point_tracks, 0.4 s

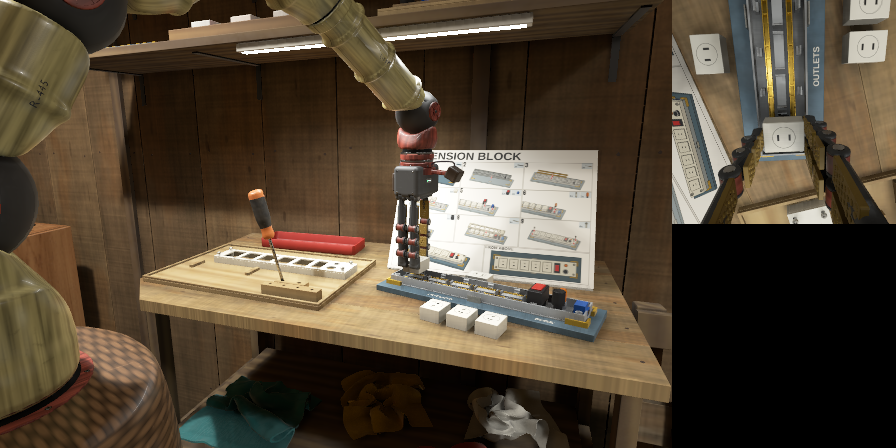R 161 61 913, 3 98 21, -63 18 -76, 45. Base. Camera 1130, -2 -98 -21
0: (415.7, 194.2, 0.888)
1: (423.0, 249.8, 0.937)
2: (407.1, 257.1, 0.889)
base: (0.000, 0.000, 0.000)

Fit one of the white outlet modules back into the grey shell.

0: (416.2, 200.0, 0.891)
1: (422.2, 255.7, 0.937)
2: (408.8, 262.2, 0.894)
